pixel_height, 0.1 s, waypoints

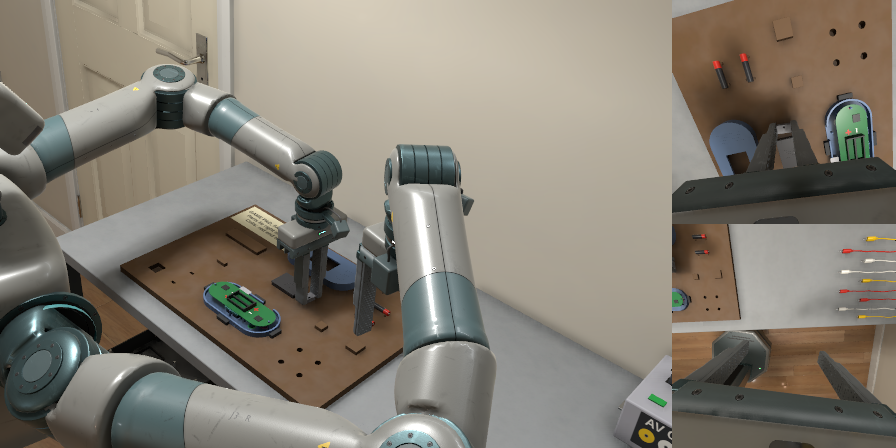R 120 667 746, 0 100 0, 59 0 -81, 128. L 7 914 1183, 0 100 0, -75 0 -66, 25. Base. Camera 945, 3 54 84, 100 -6 0

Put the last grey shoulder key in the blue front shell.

R395354278500500500500 L311295031499500499497 B501501500
